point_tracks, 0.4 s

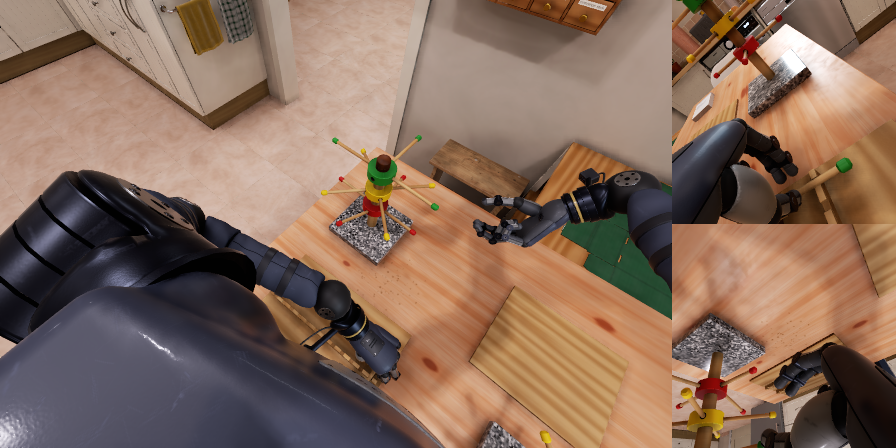R 314 -21 618, -92 -24 31, -3 83 56, 42, tips 15 18 125, 24 76 126, 7 75 125, -9 40 66, -21 39 59. L 90 316 641, 15 61 78, -76 -44 48, 12, tips 15 -33 125, 24 -61 126, 7 -61 125, -10 -40 66, -21 -39 59. Base. Head 38 59. Camera 763, 0 -51 -86
0: (548.5, 227.2, 0.580)
1: (488.3, 200.4, 0.600)
2: (479.0, 225.2, 0.635)
3: (0.015, 0.018, 0.125)
4: (0.024, 0.076, 0.126)
5: (0.007, 0.075, 0.125)
6: (-0.009, 0.040, 0.066)
7: (-0.021, 0.039, 0.059)
10: (373.7, 352.2, 0.548)
11: (370.1, 361.7, 0.649)
12: (382.2, 371.6, 0.634)
13: (0.015, -0.033, 0.125)
14: (0.024, -0.061, 0.126)
15: (0.007, -0.061, 0.125)
16: (-0.010, -0.040, 0.066)
17: (-0.021, -0.039, 0.059)
base: (0.000, 0.000, 0.000)
head: (0.660, 1.030)

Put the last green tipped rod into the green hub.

0: (548.5, 227.2, 0.581)
1: (488.3, 200.3, 0.600)
2: (479.1, 225.2, 0.635)
3: (0.015, 0.018, 0.124)
10: (372.9, 353.0, 0.563)
11: (369.3, 362.5, 0.664)
12: (381.1, 372.6, 0.648)
13: (0.015, -0.034, 0.124)
15: (0.007, -0.060, 0.125)
